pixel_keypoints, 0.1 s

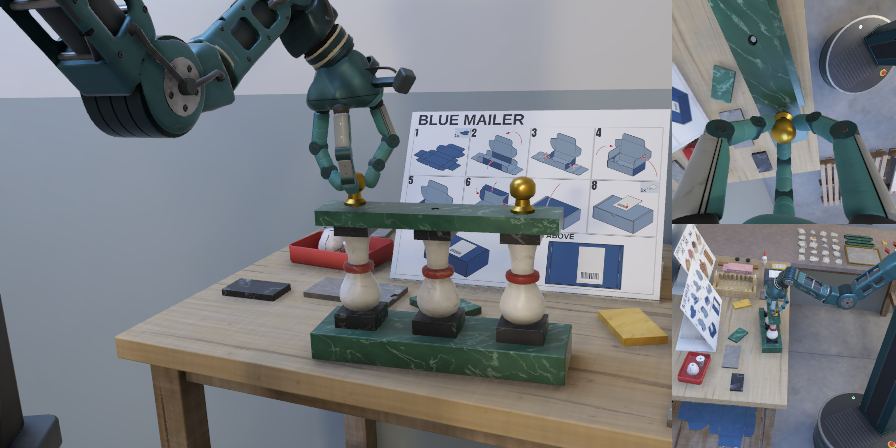R 22 -55 971, 10 97 21, -93 17 -32, 25, tips 0 -21 151, 17 10 151, -18 11 151. Base. Camera 428, -6 -97 -25

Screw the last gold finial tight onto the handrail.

R509290503529432490505434510t500508497i489494495m513492494 B500500500
